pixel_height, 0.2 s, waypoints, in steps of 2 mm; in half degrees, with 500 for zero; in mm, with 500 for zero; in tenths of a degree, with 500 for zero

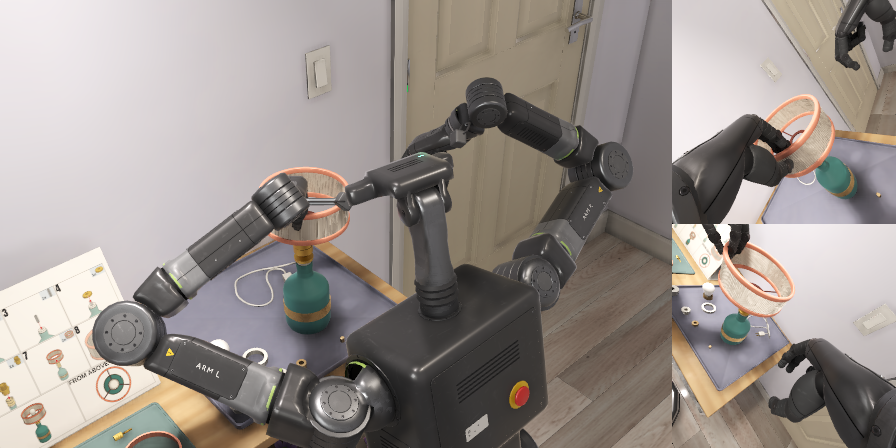R 149 847 1306, 0 100 0, -91 0 42, 46, tips 15 17 124, 24 77 125, 6 78 125, -10 40 66, -21 40 59. L -99 826 1169, -2 95 32, -1 32 -95, 1, tips 14 -37 124, 24 -53 125, 7 -55 125, -10 -43 56, -22 -42 51. Base. Camera 1910, -2 58 81, 100 3 0

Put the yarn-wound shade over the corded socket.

R424185532500500500499t500500500i500501500l500500500 L297219542500500500499t503481492i497510496m499509495r500500500l500500500
